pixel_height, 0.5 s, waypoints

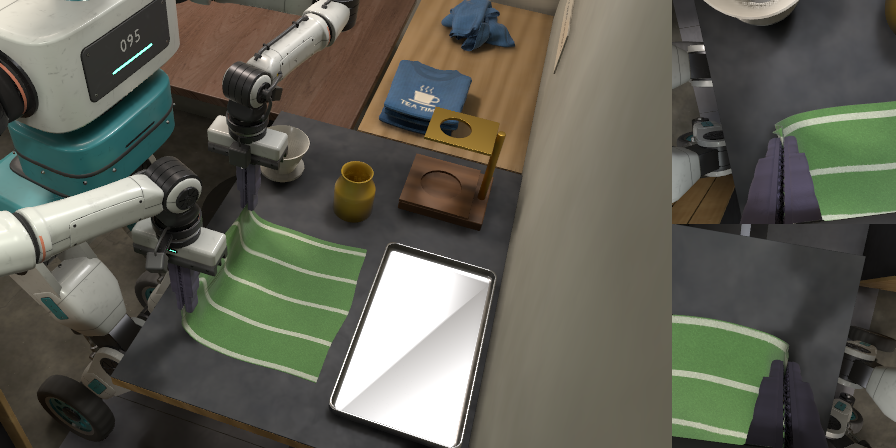R -169 900 663, 0 100 0, -95 0 30, 3. L -91 901 899, 0 100 0, 95 0 -31, 3. Base. Camera 969, 6 72 69, 100 -8 0

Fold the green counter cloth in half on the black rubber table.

R246308099500500500503 L300204099500500500498 B500500500
